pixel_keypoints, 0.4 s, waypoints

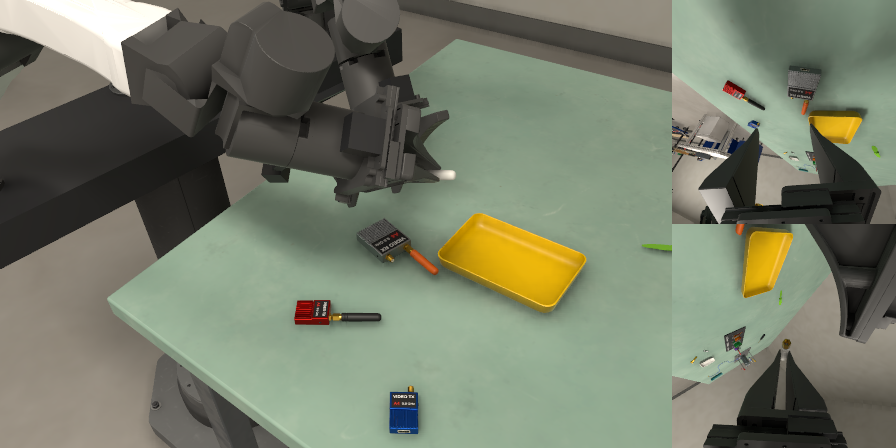R 86 -48 602, 94 16 31, 13 -99 10, 8. L 43 -40 755, 26 96 8, 78 -26 57, 68. Camera 566, -9 -75 -66

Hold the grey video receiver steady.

R470385500588438501590407499 L508319508567437528507480548
